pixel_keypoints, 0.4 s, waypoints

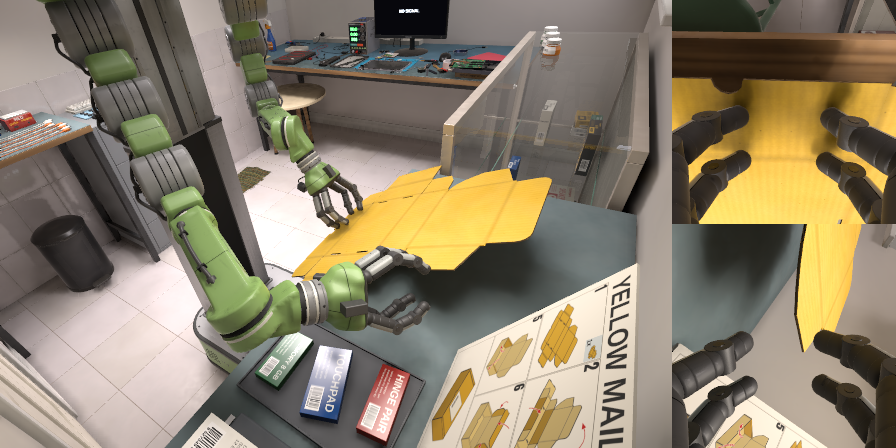R 119 92 554, 93 -9 35, -3 -98 -17, 41, tips 19 -29 146, 18 29 146, -18 29 146, -18 -29 146. L 29 -23 937, 58 79 18, 56 -55 62, 50, tips 19 33 147, 18 -33 147, -18 -33 147, -18 33 147. Base. Camera 544, -10 -79 -61

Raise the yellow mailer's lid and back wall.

R504607500576619501577558500t500500500i500500500m500500500r500500500 L483430501518475504502498499t500500500i500500500m500500500r500500500 B500500500
